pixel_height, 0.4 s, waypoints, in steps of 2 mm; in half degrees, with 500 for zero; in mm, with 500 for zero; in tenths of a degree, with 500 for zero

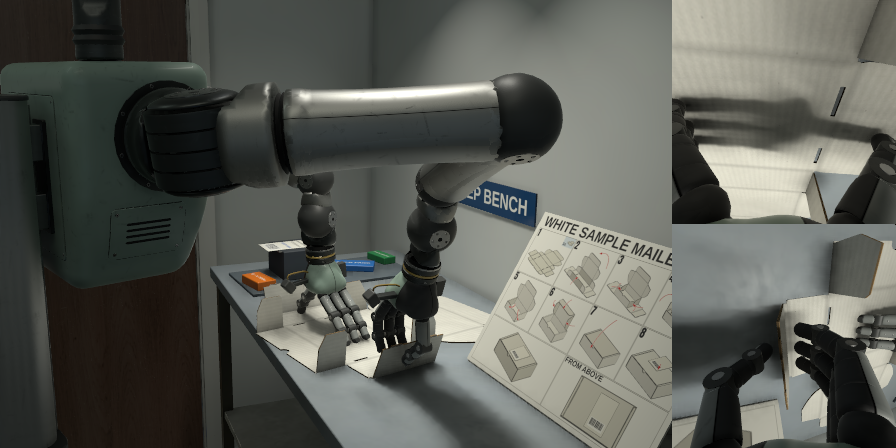R 109 457 1129, -17 95 26, -52 -31 80, 25, tips 0 -23 145, 23 20 147, 0 20 147, -23 20 146. L -17 512 1369, 9 100 3, -55 2 84, 126, tips 0 103 125, 23 -102 129, 0 -101 129, -23 -103 129. Base. Camera 1391, 0 21 98, 100 0 0

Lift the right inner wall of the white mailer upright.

R400347467500500500486t500507500i500492500m500492500r500492500 L325335431504500502500t500488510i500522515m500498499r500500500 B500500500
